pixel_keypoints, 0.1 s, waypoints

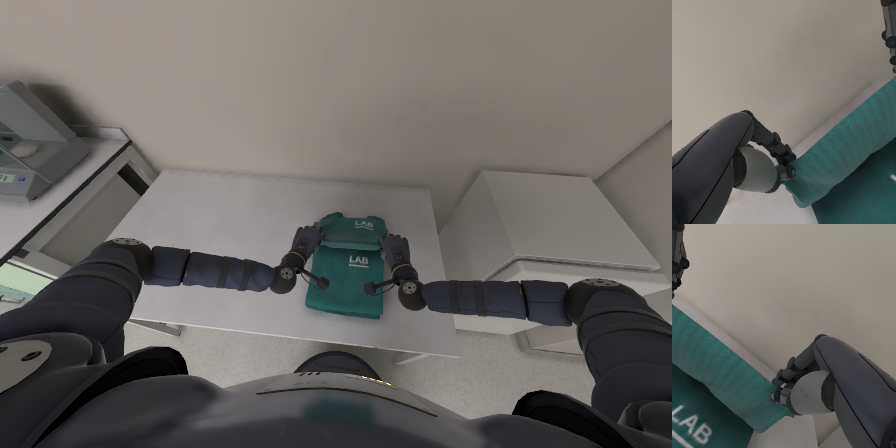R 152 70 740, -6 0 100, -9 -100 -1, 0, tips 16 38 126, 21 53 126, 2 51 126, -13 47 122, -28 49 109. L -53 51 756, 21 2 98, -29 96 4, 2, tips 13 -39 125, 21 -54 127, 7 -57 128, -13 -48 122, -28 -49 109. Base. Head 6 54. Camera 842, 0 -58 -81

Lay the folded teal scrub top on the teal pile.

R553557500542552501541543500t504538481i498478490m503489494r500501499l500500500 L469542500480540500481535501t506465481i498524489m497515492r500501500l500500500 E499500
